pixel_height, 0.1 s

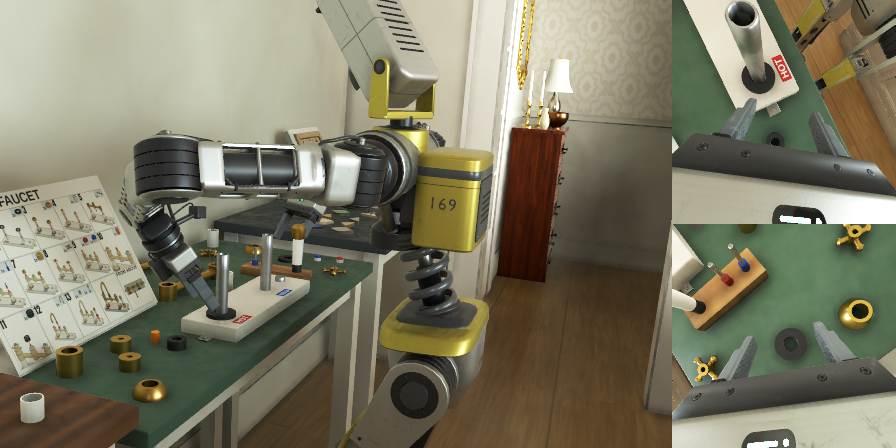R -103 437 1890, -41 83 -38, -68 0 73, 80. L -220 411 1257, 46 83 30, 54 0 -84, 74. Base. Camera 502, 1 20 98, 100 -6 0

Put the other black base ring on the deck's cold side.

R288246039500505500500 L189291117499512499500 B500500500
